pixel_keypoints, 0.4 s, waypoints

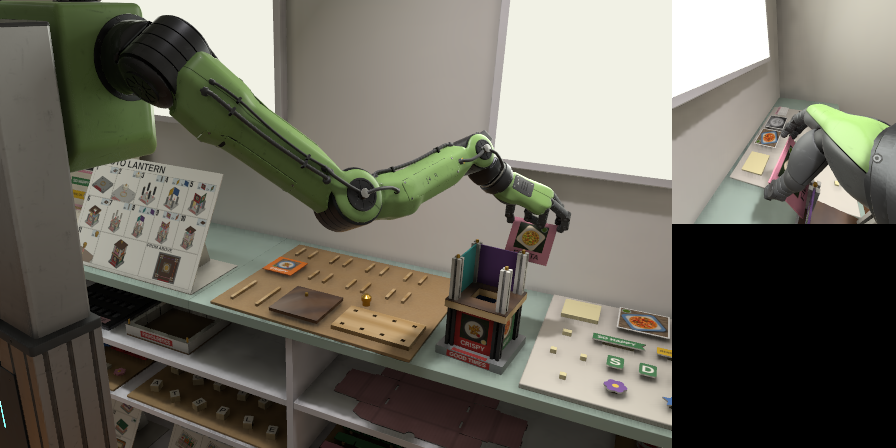R 400 -6 1235, 29 61 74, 88 13 -45, 79, tips 15 -1 125, 24 90 126, 6 97 125, -10 42 59. Base. Camera 685, 1 -94 -35

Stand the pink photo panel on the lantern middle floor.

R692413485672481475715488480t500506501i500500500m500494500r500500500 B500500500
